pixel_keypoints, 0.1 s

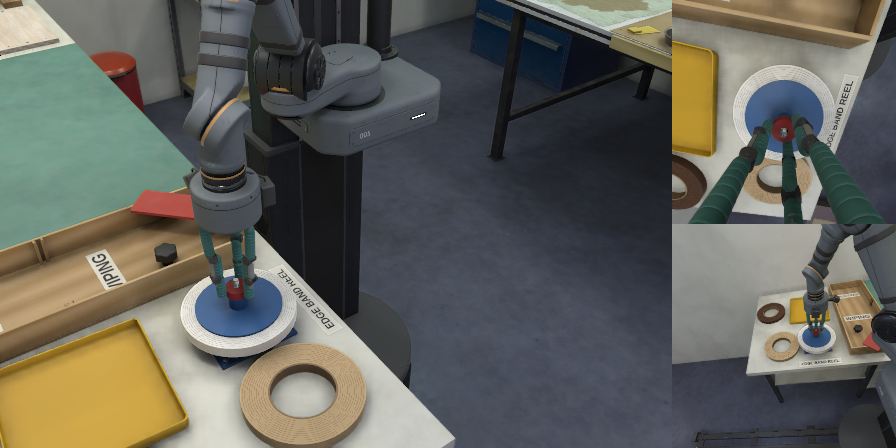R -160 97 1087, 0 80 60, 7 -60 80, 35. Base. Camera 833, 0 -80 -61

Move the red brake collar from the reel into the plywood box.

R393493496397596501402571492
